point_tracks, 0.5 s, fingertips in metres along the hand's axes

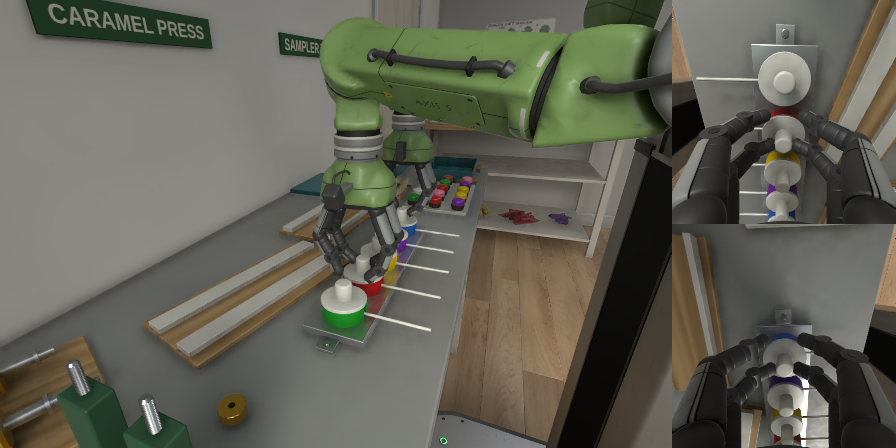R 137 -35 695, 3 92 39, 91 14 -40, 30, tips 18 -23 146, 18 23 147, -18 17 144, -18 -17 144. L 32 55 486, 3 92 38, -91 -14 40, 30, tips 18 23 146, 18 -23 147, -18 -17 144, -18 16 144. Base. Camera 298, -3 -92 -39
0: (406.1, 144.9, 0.648)
1: (391.1, 203.8, 0.705)
2: (415.7, 206.8, 0.685)
3 thumb: (0.018, -0.023, 0.146)
4 index: (0.018, 0.023, 0.147)
5 middle: (-0.018, 0.017, 0.144)
6 ring: (-0.018, -0.017, 0.144)
10: (357.6, 179.2, 0.440)
11: (341.6, 259.3, 0.496)
12: (374.8, 265.9, 0.476)
13 thumb: (0.018, 0.023, 0.146)
14 index: (0.018, -0.023, 0.147)
15 middle: (-0.018, -0.017, 0.144)
16 ring: (-0.018, 0.016, 0.144)
base: (0.000, 0.000, 0.000)

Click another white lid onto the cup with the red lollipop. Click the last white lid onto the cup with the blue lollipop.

0: (384.6, 108.3, 0.628)
1: (368.2, 171.7, 0.687)
2: (398.2, 174.3, 0.663)
3 thumb: (0.018, -0.029, 0.147)
4 index: (0.018, 0.029, 0.147)
5 middle: (-0.018, 0.028, 0.147)
6 ring: (-0.018, -0.028, 0.147)
10: (335.2, 124.2, 0.441)
11: (318.5, 209.7, 0.500)
12: (358.3, 215.1, 0.475)
13 thumb: (0.018, 0.029, 0.146)
14 index: (0.018, -0.029, 0.147)
15 middle: (-0.018, -0.028, 0.146)
16 ring: (-0.018, 0.028, 0.146)
